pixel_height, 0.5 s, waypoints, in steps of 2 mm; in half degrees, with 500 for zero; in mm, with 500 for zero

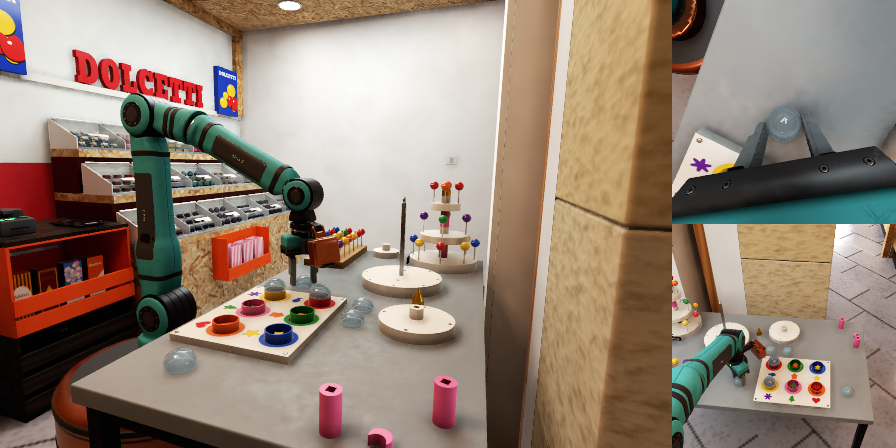R -82 301 991, 0 100 0, 89 0 46, 47. Camera 1101, 0 15 99, 100 -1 0

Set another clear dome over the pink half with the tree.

R301264421500500500497
